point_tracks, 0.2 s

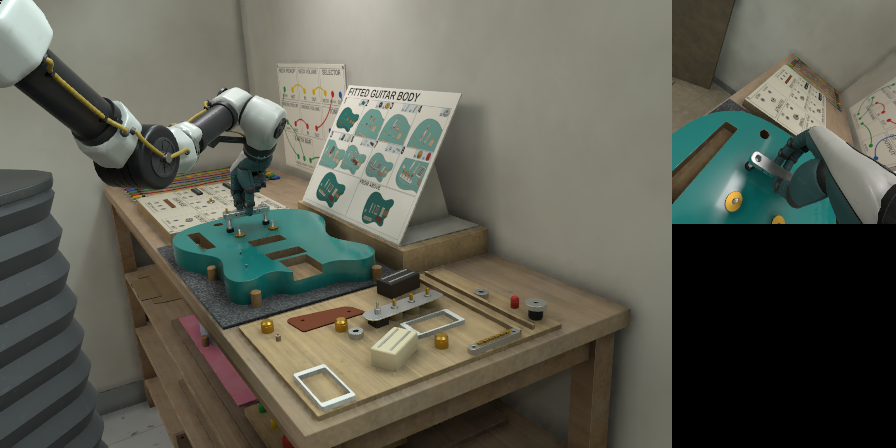R -191 -34 1289, 4 96 29, -46 -24 85, 13, tips 15 34 124, 24 61 125, 6 61 125, -10 42 56, -22 42 51. Base. Camera 1272, -7 -95 -30
0: (241.1, 151.4, 1.254)
1: (248.3, 208.7, 1.275)
2: (243.1, 205.4, 1.303)
3: (0.015, 0.034, 0.124)
4: (0.024, 0.061, 0.125)
5: (0.006, 0.061, 0.125)
6: (-0.010, 0.042, 0.056)
7: (-0.022, 0.042, 0.051)
base: (0.000, 0.000, 0.000)

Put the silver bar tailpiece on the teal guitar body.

0: (241.4, 153.9, 1.255)
1: (247.5, 210.5, 1.282)
2: (244.4, 208.4, 1.299)
3: (0.017, 0.054, 0.116)
4: (0.022, 0.050, 0.121)
5: (0.006, 0.051, 0.120)
6: (-0.010, 0.042, 0.057)
